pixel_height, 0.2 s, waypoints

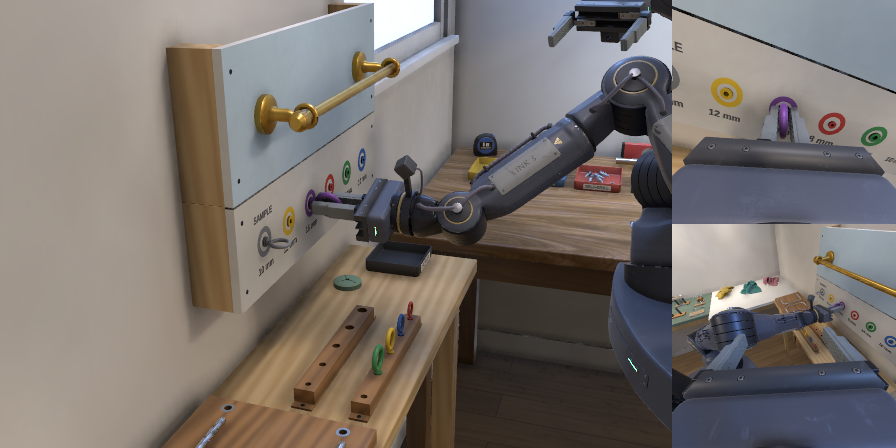R 405 180 1260, -60 35 -72, -76 2 64, 110. L -32 407 1143, -93 0 36, 35 -23 91, 15. Camera 638, -1 36 93, 100 3 0

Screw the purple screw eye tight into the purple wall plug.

R588039458500500500500 L322203229529500488540
